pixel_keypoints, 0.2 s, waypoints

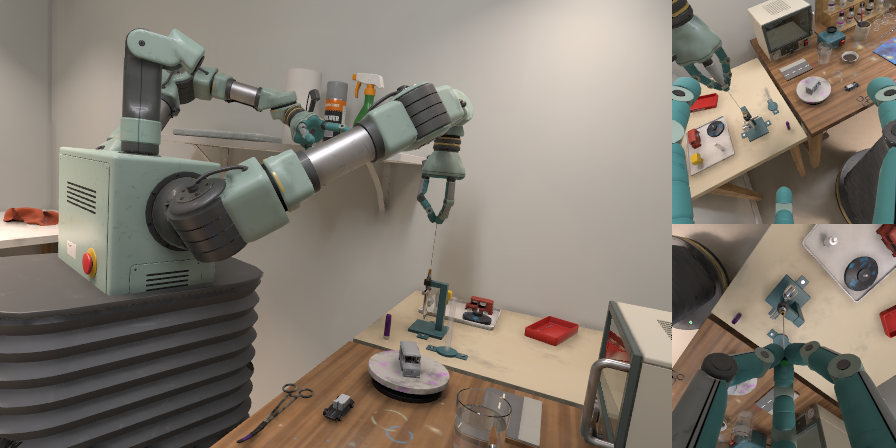R 233 -16 991, -9 99 14, 96 13 -25, 1, tips 0 -8 146, 8 5 146, -7 4 147. L -12 -170 1029, 54 63 -56, -55 -23 -80, 142, tips 0 82 147, 71 -41 147, -71 -41 147. Base. Camera 370, 9 -99 -14

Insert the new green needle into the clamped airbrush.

R605429504591506505606508502t500517489i478487483m522487482 L469354500 B500500500
